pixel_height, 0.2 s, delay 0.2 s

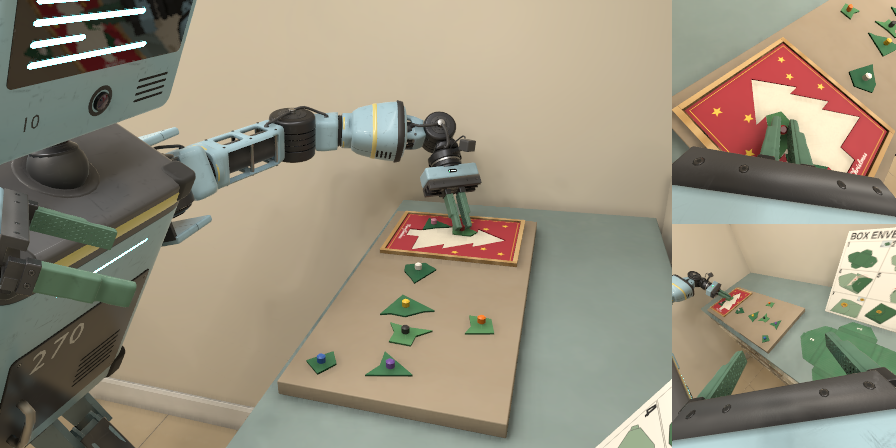R -215 225 484, 77 50 39, 43 3 -90, 110. L 229 479 1127, 14 74 -66, -98 -1 -22, 11. Base. Camera 522, -2 38 92, 100 5 0

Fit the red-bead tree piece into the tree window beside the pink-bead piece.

L461222044500499500515 B500500500
